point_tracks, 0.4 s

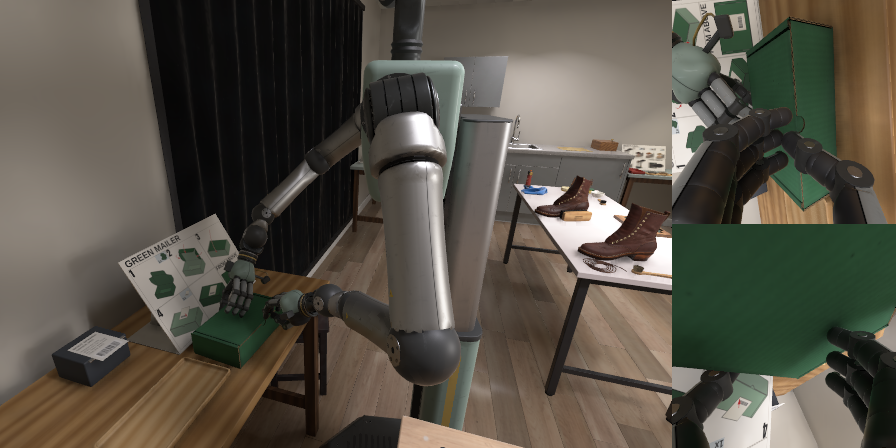R -322 253 1027, -26 91 -33, 65 -9 -76, 76, tips 0 -48 145, 23 45 147, 0 46 146, -23 46 147. L -174 250 957, -68 30 67, 40 92 -1, 0, tips 0 7 143, 23 -3 146, 0 -8 147, -23 -2 146. Base. Camera 688, 1 -93 -36
0: (242.0, 269.0, 1.067)
1: (221.9, 305.6, 1.063)
2: (234.9, 308.5, 0.991)
3: (0.000, -0.048, 0.145)
4: (0.023, 0.045, 0.147)
5: (0.000, 0.046, 0.146)
6: (-0.023, 0.046, 0.147)
10: (299.0, 306.1, 0.877)
11: (274.3, 315.3, 0.957)
12: (271.5, 308.7, 0.957)
13: (0.000, 0.007, 0.143)
14: (0.023, -0.003, 0.146)
15: (0.000, -0.008, 0.147)
16: (-0.023, -0.002, 0.146)
base: (0.000, 0.000, 0.000)

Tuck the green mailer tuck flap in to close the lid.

0: (244.0, 270.1, 1.070)
1: (222.5, 306.0, 1.064)
2: (237.9, 310.1, 0.997)
4: (0.023, 0.041, 0.147)
10: (303.0, 305.1, 0.871)
11: (277.8, 314.4, 0.951)
12: (274.9, 307.8, 0.951)
13: (0.000, 0.006, 0.143)
15: (0.000, -0.006, 0.147)
